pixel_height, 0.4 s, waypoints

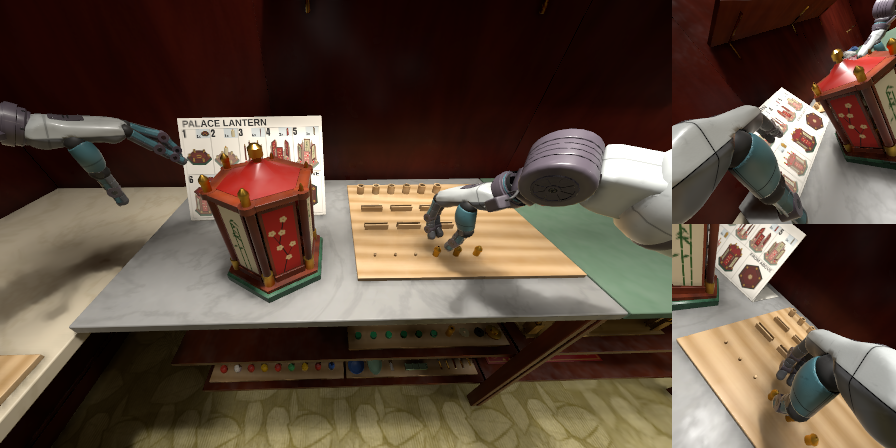R 256 361 398, -1 100 -1, -37 1 93, 24, tips 22 36 153, 34 80 155, 9 81 154. L -408 227 449, 24 94 26, -65 35 -68, 119, tips 22 14 152, 30 -130 154, 6 -130 154. Base. Head -1 39. Camera 434, 0 63 78, 100 0 0

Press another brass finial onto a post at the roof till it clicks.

R439244050500500500493t499505500i500495500m500495500 L149176206500500500500 B500500500
